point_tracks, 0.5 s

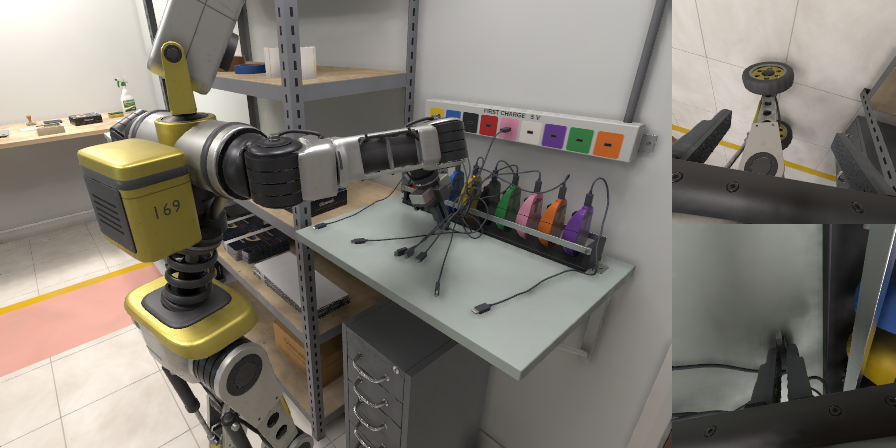R 289 -3 1068, 43 83 36, 71 -56 43, 8. L -430 376 1299, 12 99 6, 80 -13 58, 110. Base. Camera 1408, -3 -90 -43
0: (427.2, 183.3, 1.025)
1: (439.7, 224.9, 1.062)
2: (445.9, 219.1, 1.074)
10: (197.9, 302.4, 1.292)
11: (222.4, 332.6, 1.337)
12: (182.6, 344.6, 1.262)
base: (0.000, 0.000, 0.000)

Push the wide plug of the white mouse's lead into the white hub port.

0: (410.5, 176.1, 1.021)
1: (426.7, 214.7, 1.068)
2: (430.9, 210.0, 1.076)
10: (197.9, 302.4, 1.292)
11: (222.4, 332.6, 1.337)
12: (182.7, 344.6, 1.261)
